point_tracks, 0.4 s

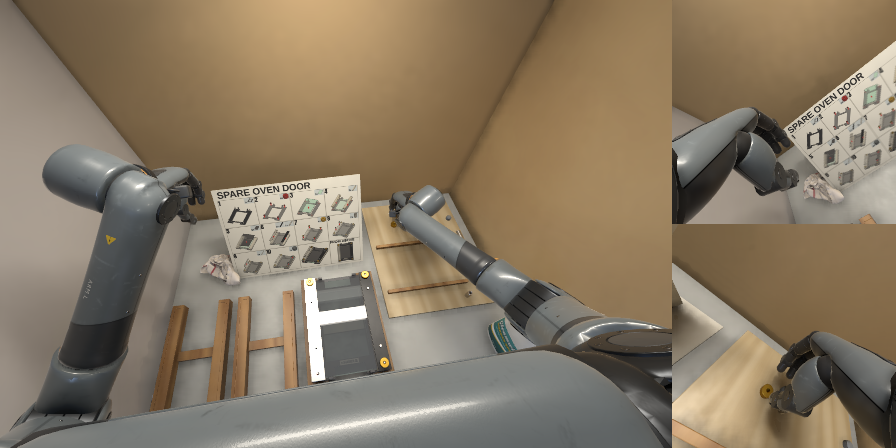R 213 -31 897, 0 57 82, -14 -81 57, 30, tips 17 23 124, 26 70 125, 6 70 124, -13 40 67. L -303 -33 543, 0 57 82, 14 81 -56, 35, tips 17 -21 123, 26 -72 125, 6 -73 125, -13 -40 66. Base. Camera 760, 0 -57 -82
0: (402.9, 191.2, 0.799)
1: (397.5, 220.1, 0.883)
2: (393.6, 208.8, 0.912)
3: (0.017, 0.023, 0.124)
4: (0.026, 0.070, 0.125)
5: (0.006, 0.070, 0.124)
6: (-0.013, 0.040, 0.067)
10: (161.2, 164.8, 0.445)
11: (190.4, 217.9, 0.528)
12: (194.9, 197.8, 0.559)
13: (0.017, -0.021, 0.123)
14: (0.026, -0.072, 0.125)
15: (0.006, -0.073, 0.125)
16: (-0.013, -0.040, 0.066)
base: (0.000, 0.000, 0.000)

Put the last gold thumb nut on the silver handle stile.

0: (400.2, 200.1, 0.834)
1: (395.3, 227.0, 0.918)
2: (391.6, 215.9, 0.947)
3: (0.017, 0.023, 0.123)
4: (0.026, 0.071, 0.124)
6: (-0.013, 0.040, 0.066)
10: (161.3, 164.8, 0.445)
11: (190.4, 217.8, 0.528)
12: (195.0, 197.8, 0.559)
14: (0.026, -0.073, 0.124)
15: (0.006, -0.073, 0.124)
